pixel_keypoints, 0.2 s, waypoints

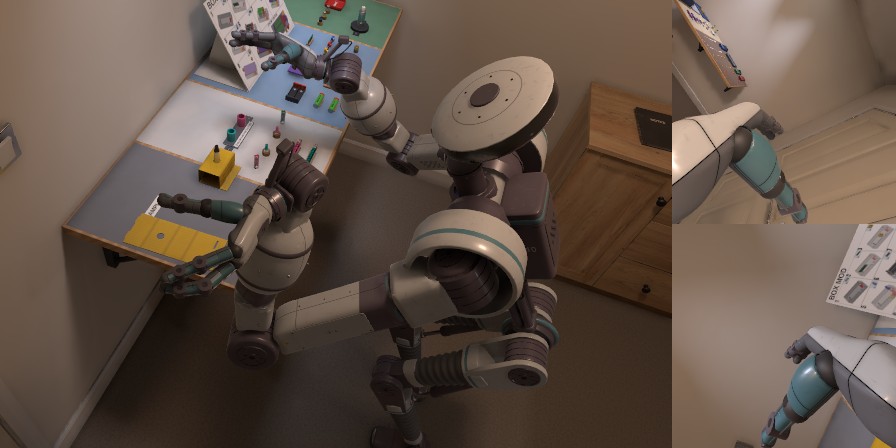R -208 -427 1437, -77 26 -59, -59 -64 49, 119, tips 21 -14 152, 30 130 154, 6 130 155. L -253 24 887, -96 5 -28, -19 -84 50, 119, tips 21 14 152, 30 -130 154, 6 -130 154. Base. Camera 1222, 15 -62 -77

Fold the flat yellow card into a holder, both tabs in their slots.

R456236498431263498403222498t500500500i500500500m500500500 L414517498334467498338584498t500500500 B455528500
